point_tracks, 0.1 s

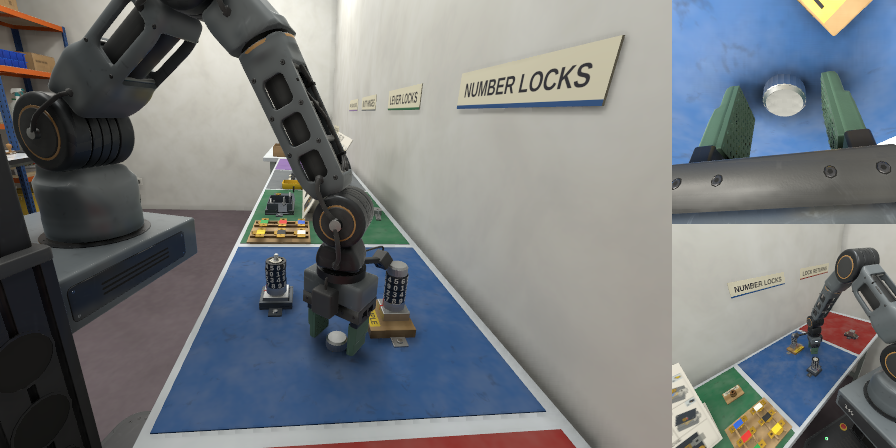R 2 166 490, -5 94 33, 83 22 -51, 56. Base. Camera 338, 5 -94 -32
0: (340.7, 260.8, 0.451)
1: (316.3, 322.5, 0.510)
2: (357.9, 342.2, 0.471)
base: (0.000, 0.000, 0.000)

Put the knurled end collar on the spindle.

0: (340.1, 265.9, 0.453)
1: (326.2, 331.6, 0.502)
2: (345.8, 341.1, 0.484)
